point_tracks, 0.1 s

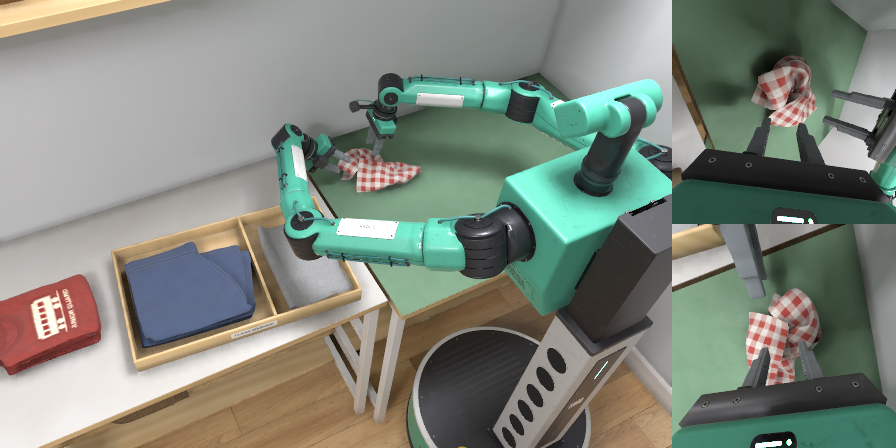R 112 -236 1856, -19 65 74, -30 -75 59, 42. L 15 -180 1844, 72 26 64, 64 -59 -48, 38. Base. Camera 2166, 3 -64 -76
0: (381.8, 113.8, 1.768)
1: (375.6, 151.8, 1.838)
2: (368.6, 137.9, 1.875)
10: (310.2, 149.7, 1.767)
11: (346.4, 156.8, 1.830)
12: (333.8, 169.3, 1.858)
base: (0.000, 0.000, 0.000)

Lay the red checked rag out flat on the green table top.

0: (373.1, 118.7, 1.781)
1: (367.9, 156.2, 1.852)
2: (359.6, 142.5, 1.886)
10: (310.2, 149.7, 1.767)
11: (346.4, 156.7, 1.830)
12: (333.9, 169.2, 1.858)
